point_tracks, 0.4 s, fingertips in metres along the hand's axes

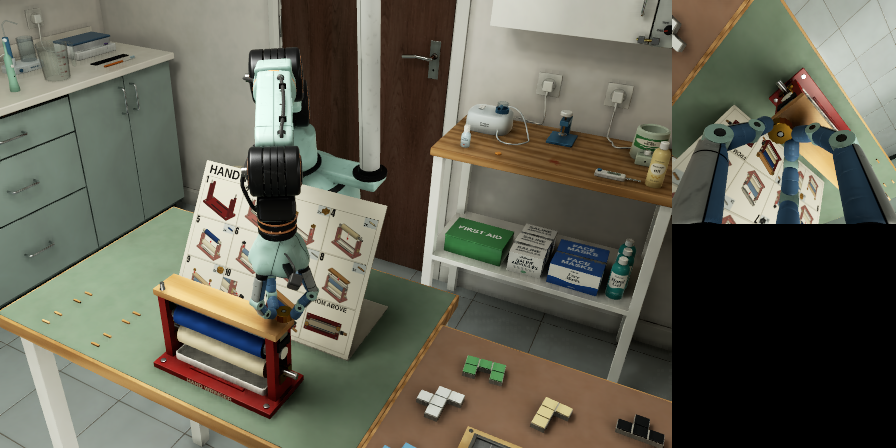R -90 142 1033, 0 87 50, -98 -9 15, 21, tips 0 -22 146, 8 14 143, -8 15 144. Base. Camera 816, 1 -87 -50
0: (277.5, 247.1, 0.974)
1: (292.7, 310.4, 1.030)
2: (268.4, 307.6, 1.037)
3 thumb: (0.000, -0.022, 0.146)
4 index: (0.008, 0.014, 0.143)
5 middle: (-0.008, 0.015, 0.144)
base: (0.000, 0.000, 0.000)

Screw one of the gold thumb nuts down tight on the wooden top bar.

0: (279.6, 246.3, 0.975)
1: (295.2, 309.5, 1.031)
2: (269.7, 306.6, 1.038)
3 thumb: (0.000, -0.024, 0.146)
4 index: (0.010, 0.015, 0.143)
5 middle: (-0.010, 0.017, 0.144)
